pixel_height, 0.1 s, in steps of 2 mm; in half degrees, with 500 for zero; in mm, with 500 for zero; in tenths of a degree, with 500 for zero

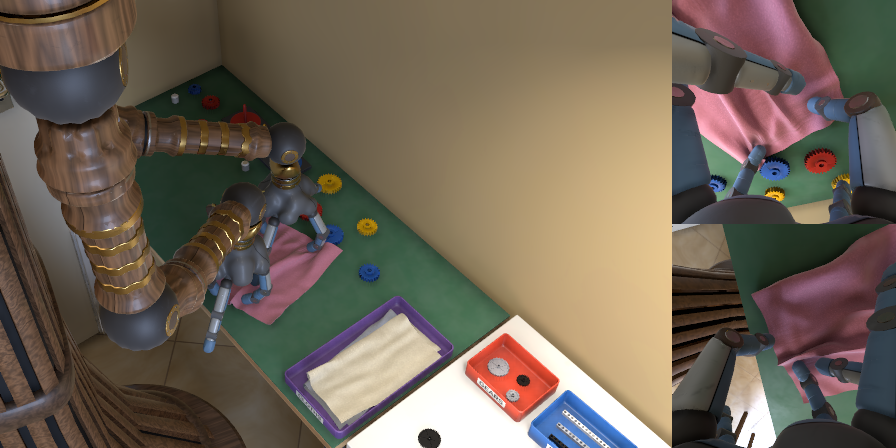R -173 1494 1115, -14 99 3, 96 14 -23, 43, tips 0 -32 179, 146 0 158, 0 32 178, -145 0 158. L -62 1499 1274, 1 100 2, -91 0 42, 93, tips 0 58 179, 146 0 157, 0 -55 178, -144 0 160. Base. Camera 2297, 2 75 66, 100 -3 0

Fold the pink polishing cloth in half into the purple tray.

R230292401t500500500i500500500m500500500r500500500 L288237397500501501510t500499500i499500501m501492501r496500497 B500500500
